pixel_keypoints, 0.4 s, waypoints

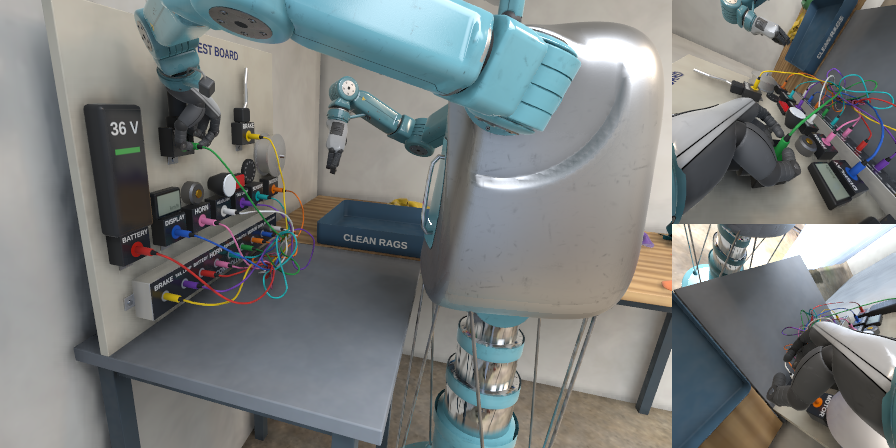R -6 -154 1110, -13 80 59, -16 57 -80, 12, tips 17 28 106, 17 66 108, 6 44 74. L -269 -137 724, -36 85 38, -30 28 -91, 11, tips 18 -29 106, 17 -66 107, 7 -44 66. Base. Camera 429, 4 -95 -30

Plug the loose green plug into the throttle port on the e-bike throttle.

R503361500499414503496424497t500500500i500500500m500500500 L376286491354382489366380496t500501500i500499500m499500508 B500500500
